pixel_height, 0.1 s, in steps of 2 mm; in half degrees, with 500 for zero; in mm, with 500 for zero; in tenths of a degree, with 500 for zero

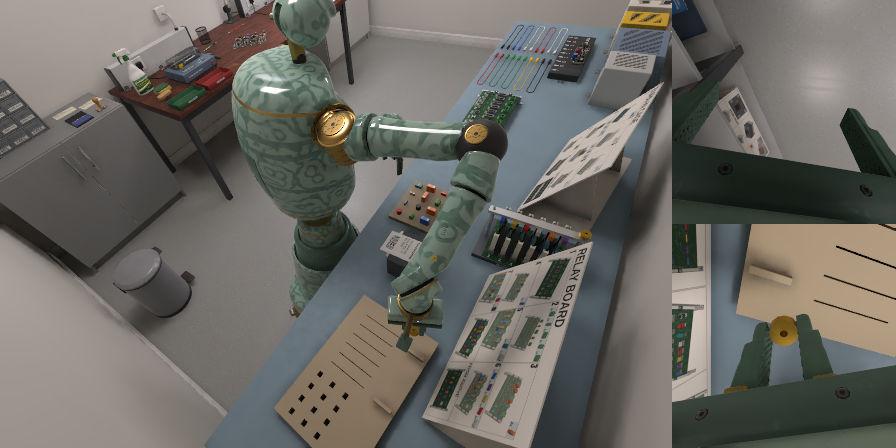R 65 779 303, 1 100 0, -99 1 16, 24. L 96 991 1122, 0 100 0, -43 0 90, 110. Base. Camera 1697, -12 77 63, 99 15 0

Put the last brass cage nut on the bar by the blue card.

R424309468501463501476 L391163353500500500500 B500500500
